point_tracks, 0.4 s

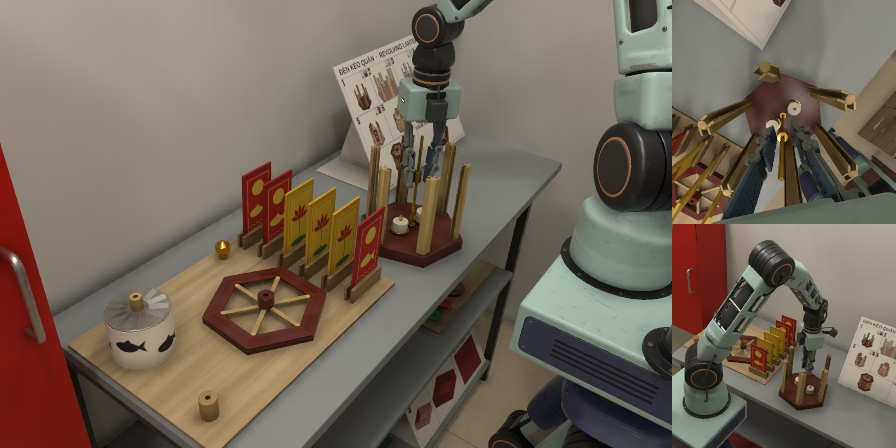R 158 -94 1130, -4 83 55, 97 -10 21, 28. Base. Camera 1501, 4 -84 -55
0: (425.4, 114.5, 1.064)
1: (405.9, 174.5, 1.125)
2: (429.6, 172.4, 1.136)
base: (0.000, 0.000, 0.000)

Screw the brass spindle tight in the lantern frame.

0: (425.6, 114.7, 1.064)
1: (411.8, 175.6, 1.123)
2: (423.5, 171.8, 1.138)
